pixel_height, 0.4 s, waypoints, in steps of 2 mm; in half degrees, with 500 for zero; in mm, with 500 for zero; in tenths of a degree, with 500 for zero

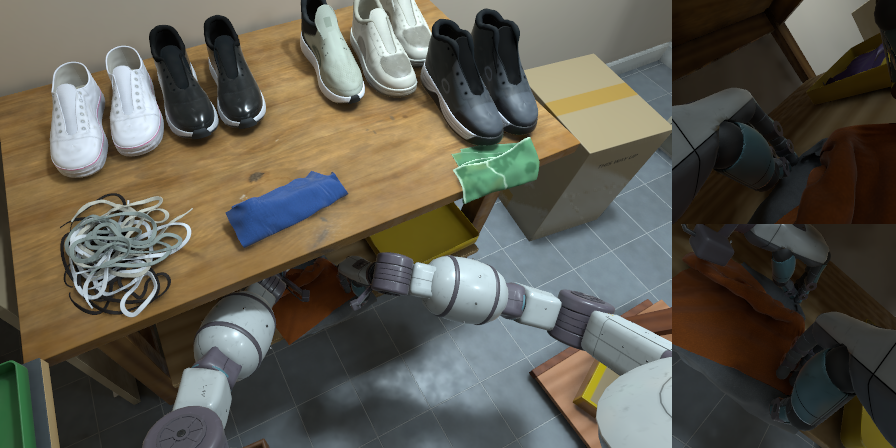R 67 1111 527, 6 99 -9, -55 10 83, 28, tips 21 33 153, 30 82 154, 6 82 155. L -86 1116 669, 11 88 45, -22 47 -86, 0, tips 20 -57 150, 33 -62 154, 6 -62 154. Base. Camera 1495, 1 83 56, 100 -1 0

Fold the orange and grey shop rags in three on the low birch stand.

R359297191500500500501m500500500 L299247189t504483492i496514493m501508496 B500500500
